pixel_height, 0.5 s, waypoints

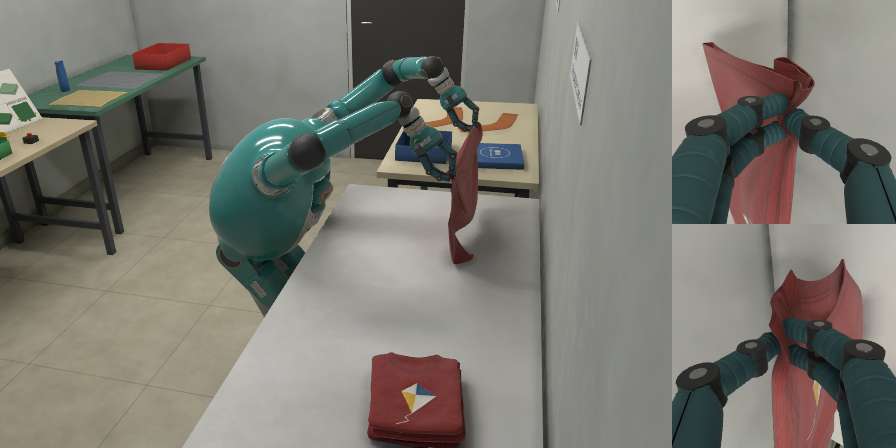R 287 682 1589, 57 80 -19, -76 60 23, 0, tips 0 -10 145, 12 6 146, -12 7 147. L 426 681 1979, 56 80 -20, 76 -60 -26, 0, tips 0 9 145, 12 -5 147, -12 -4 146. Base. Camera 997, -2 46 89, 100 4 0

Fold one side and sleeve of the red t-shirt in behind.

R429186270502500506500t500526484i500480489m500479489 L455136273500500501500t500475485i500521488m500519490 B500501500
